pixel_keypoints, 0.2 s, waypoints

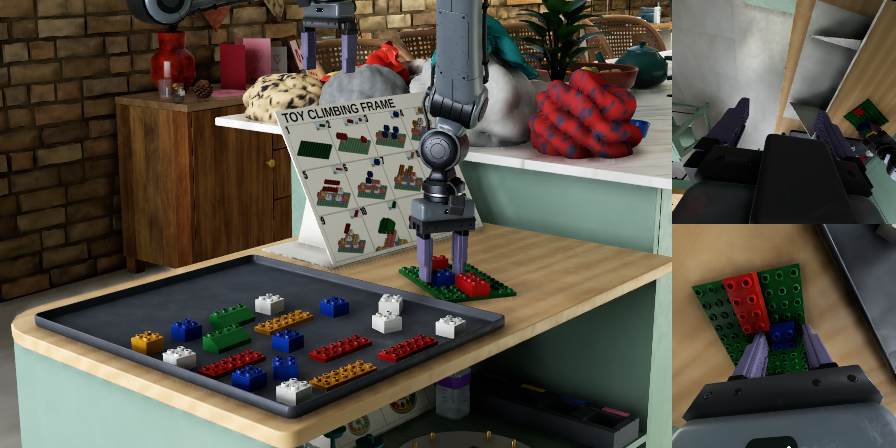R 175 79 1847, 1 97 23, -95 8 -32, 49. L -14 -312 2202, 0 97 24, 74 16 -66, 94. Base. Camera 540, 0 -97 -24

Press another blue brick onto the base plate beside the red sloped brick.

R604452497621556497585561498 L492170500 B500500500
